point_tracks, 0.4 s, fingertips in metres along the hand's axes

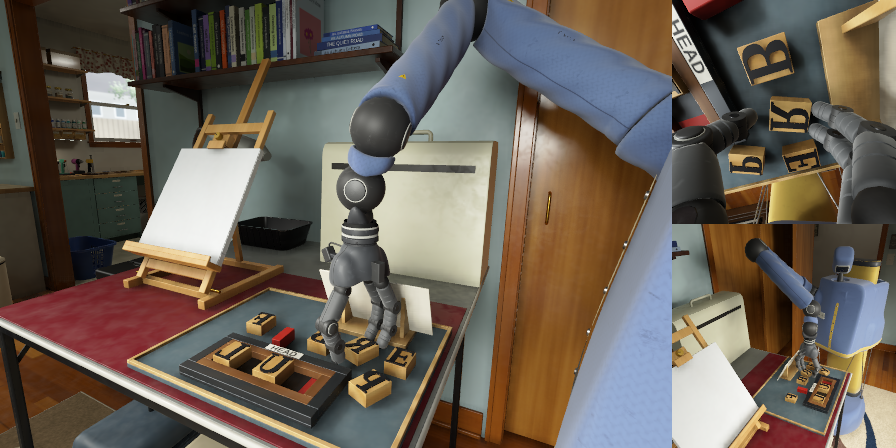R 38 202 620, 0 98 20, 76 -13 63, 67, tips 0 -45 177, 15 44 178, -15 45 179. Base. Camera 361, 0 -98 -20
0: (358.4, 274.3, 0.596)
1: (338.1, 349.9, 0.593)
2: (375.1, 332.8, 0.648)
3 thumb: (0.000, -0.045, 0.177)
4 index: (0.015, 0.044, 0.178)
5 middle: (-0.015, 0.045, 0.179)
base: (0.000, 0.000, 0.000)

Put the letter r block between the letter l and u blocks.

0: (358.6, 274.6, 0.597)
1: (341.6, 348.6, 0.598)
2: (372.1, 334.8, 0.643)
3 thumb: (0.000, -0.037, 0.177)
4 index: (0.015, 0.036, 0.178)
5 middle: (-0.015, 0.036, 0.179)
